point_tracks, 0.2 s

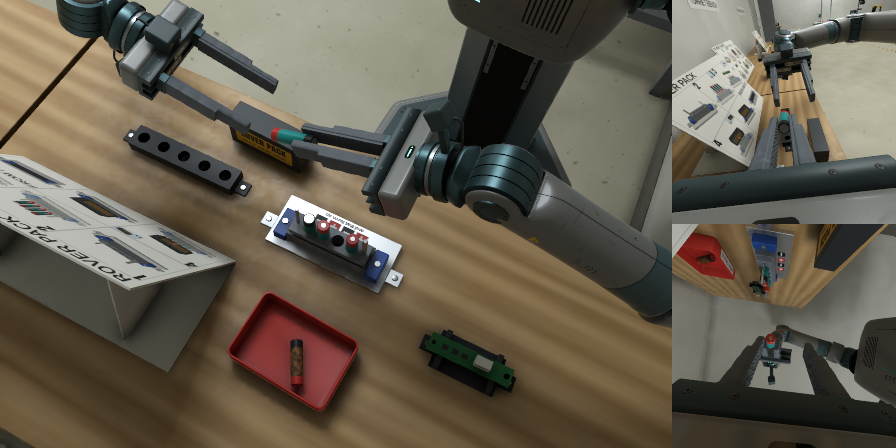R -110 -163 808, 86 50 6, 45 -81 38, 64. L -37 -107 774, -85 -25 47, 45 -81 38, 17. Camera 879, 1 -42 -91
0: (176.0, 56.1, 0.800)
1: (238.1, 125.6, 0.792)
2: (269.1, 80.1, 0.824)
10: (389.0, 158.5, 0.717)
11: (313.3, 129.6, 0.781)
12: (299.9, 151.2, 0.767)

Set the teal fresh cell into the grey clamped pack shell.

0: (183.8, 50.1, 0.798)
1: (242.0, 127.8, 0.815)
2: (272.1, 83.5, 0.847)
10: (386.8, 155.9, 0.703)
11: (315.0, 145.4, 0.783)
12: (307.9, 157.0, 0.775)
